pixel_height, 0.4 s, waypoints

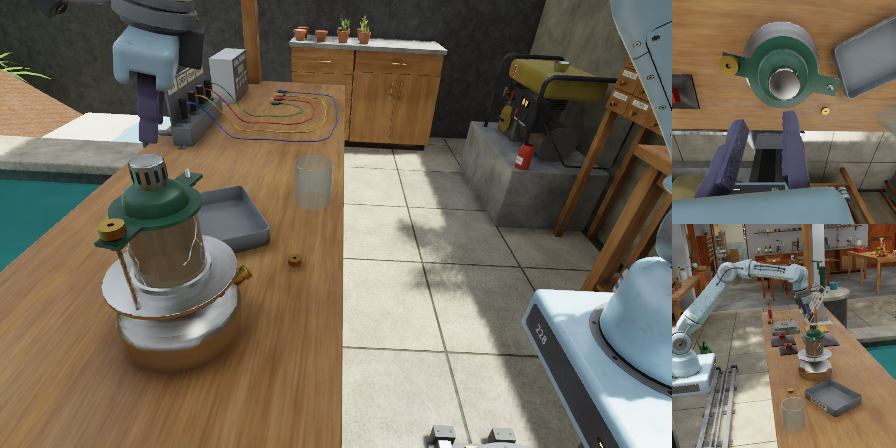R -186 131 399, -24 97 3, -23 -9 97, 35. Base. Camera 460, 3 55 84, 100 -5 0

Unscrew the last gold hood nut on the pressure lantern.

R110157298490550480500 B500500500
